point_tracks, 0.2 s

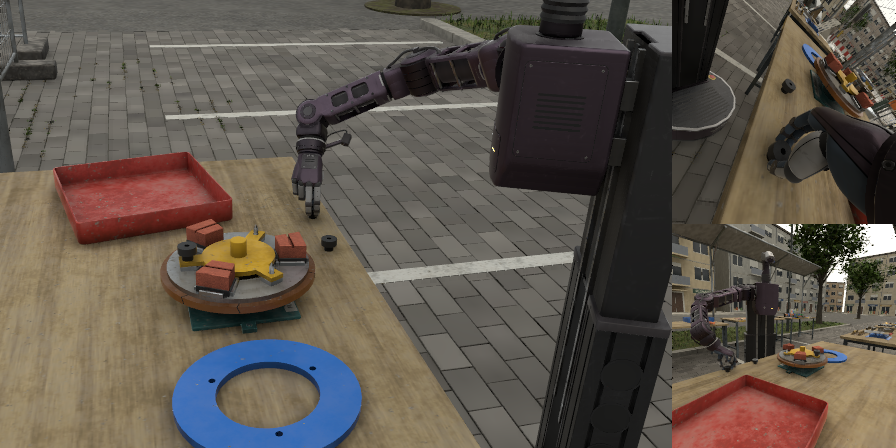R -50 -36 1560, -4 91 42, -4 42 -91, 23, tips 14 22 104, 20 58 105, 5 59 105, -9 36 47, -18 35 43. Base. Camera 651, 4 -91 -42
0: (313.9, 154.6, 1.509)
1: (312.9, 202.7, 1.579)
2: (311.5, 210.6, 1.540)
3: (0.014, 0.022, 0.104)
4: (0.020, 0.058, 0.105)
5: (0.005, 0.059, 0.105)
6: (-0.009, 0.036, 0.047)
7: (-0.018, 0.035, 0.043)
base: (0.000, 0.000, 0.000)

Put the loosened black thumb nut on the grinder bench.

0: (313.7, 154.8, 1.509)
1: (312.7, 203.0, 1.579)
2: (311.3, 210.7, 1.541)
3: (0.013, 0.021, 0.104)
4: (0.020, 0.059, 0.105)
6: (-0.009, 0.035, 0.047)
7: (-0.018, 0.034, 0.043)
